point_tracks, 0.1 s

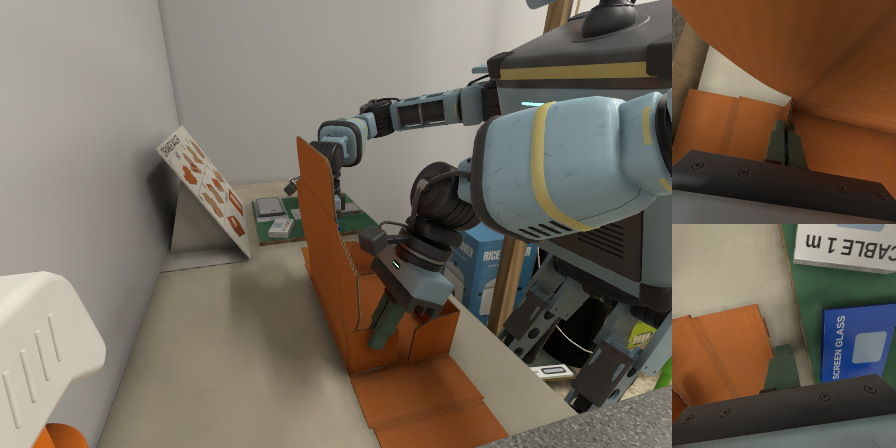R -24 37 880, 1 93 38, -25 -37 90, 0. L 54 152 467, -40 89 23, -28 -36 89, 2. Base. Camera 377, -1 -93 -38
0: (324.7, 192.3, 0.834)
1: (326.4, 239.2, 0.871)
2: (324.6, 236.0, 0.889)
10: (415.4, 259.0, 0.439)
11: (372.0, 330.7, 0.477)
12: (378.3, 341.3, 0.457)
base: (0.000, 0.000, 0.000)

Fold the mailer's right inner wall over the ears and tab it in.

0: (325.4, 193.1, 0.827)
1: (327.4, 240.5, 0.863)
2: (325.6, 237.3, 0.881)
10: (413.5, 262.4, 0.440)
11: (371.5, 334.4, 0.477)
12: (377.0, 344.1, 0.460)
